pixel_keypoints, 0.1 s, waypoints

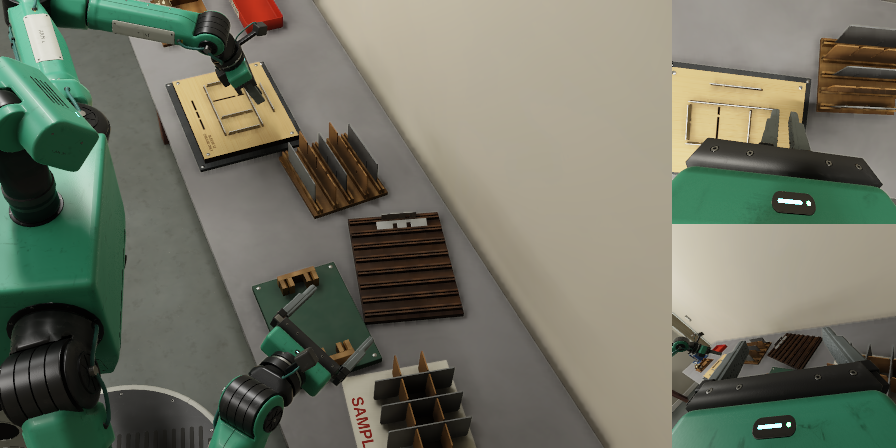R 2 149 1352, 59 -53 61, 74 66 -14, 110. L -179 -293 1963, 39 51 77, 31 72 -63, 15. Base. Camera 1399, 1 -67 -75

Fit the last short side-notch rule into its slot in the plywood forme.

R453712500470599500531682500 L434289473460348474456333474 B500501500
